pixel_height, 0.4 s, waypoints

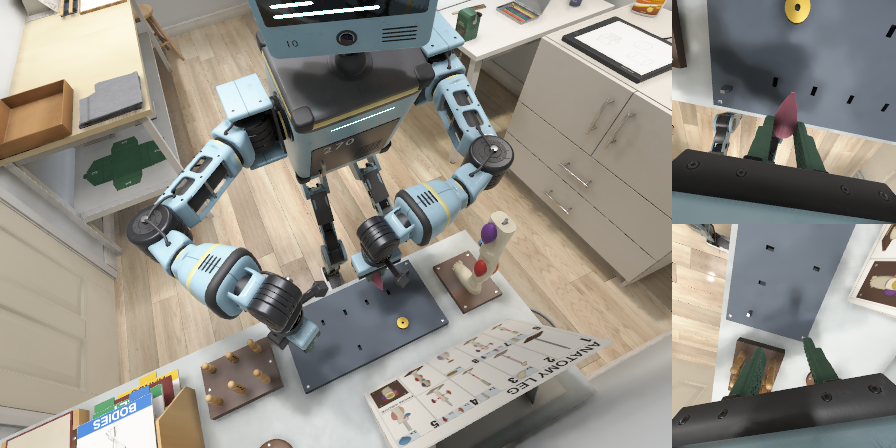R -161 749 225, 0 100 0, 81 0 -58, 49. L 12 831 412, -4 99 10, -92 0 -40, 27. Base. Camera 907, -9 82 57, 99 11 0

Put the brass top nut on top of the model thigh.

R298338158 L374273077500500500473 B507556499
